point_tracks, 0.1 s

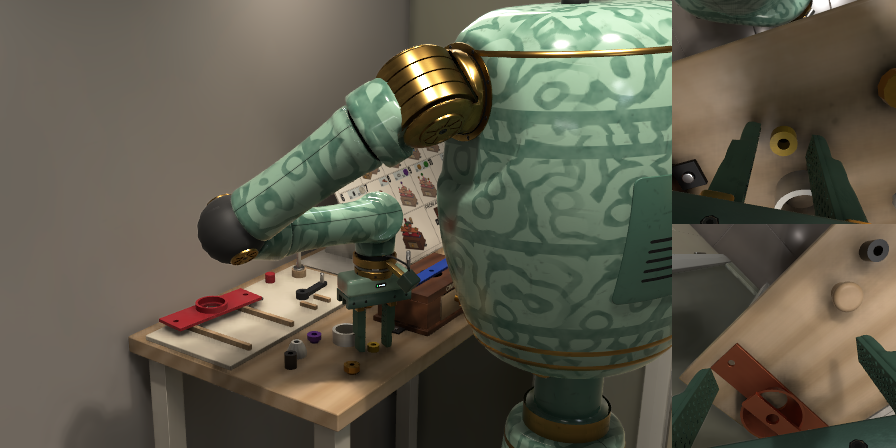R 391 -26 1892, 0 94 33, -92 13 -37, 106. L 61 190 1553, 0 95 32, -92 13 -38, 36. Base. Camera 697, 0 -95 -32
0: (536.7, 151.2, 1.852)
1: (559.0, 205.8, 1.916)
2: (505.4, 213.9, 1.869)
10: (373.5, 271.1, 1.514)
11: (356.7, 342.8, 1.542)
12: (387.9, 336.8, 1.563)
base: (0.000, 0.000, 0.000)

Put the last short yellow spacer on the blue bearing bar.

0: (536.6, 151.2, 1.853)
1: (558.9, 205.8, 1.916)
2: (505.4, 214.0, 1.869)
10: (373.2, 273.0, 1.515)
11: (356.5, 344.5, 1.544)
12: (387.7, 338.5, 1.565)
